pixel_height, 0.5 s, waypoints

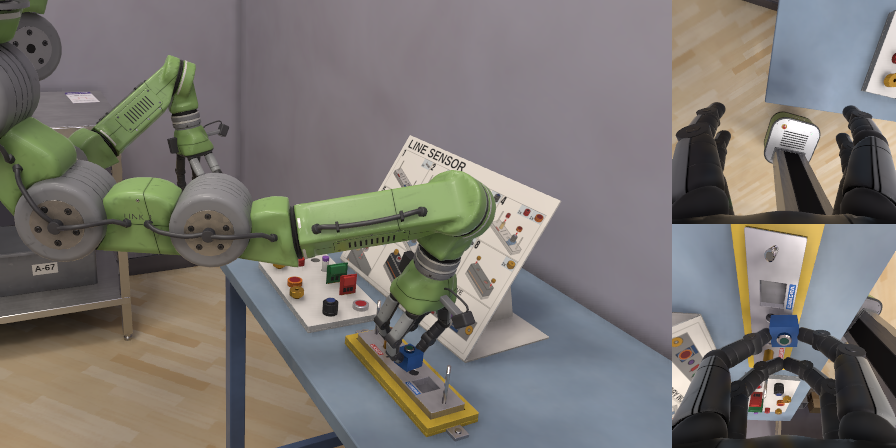R 132 519 829, -16 96 24, -82 0 -57, 24, tips 19 -19 146, 18 21 147, -18 5 142, -18 -7 142. L -261 491 1345, 21 98 -3, 57 -15 -81, 126, tips 18 74 147, 18 -74 147, -18 -74 147, -18 74 147. Base. Camera 598, 2 38 93, 100 -6 0

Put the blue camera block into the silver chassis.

R422358061502517502485t500515494i500478492m500494497r500507497 L203192107500500500500 B500500500
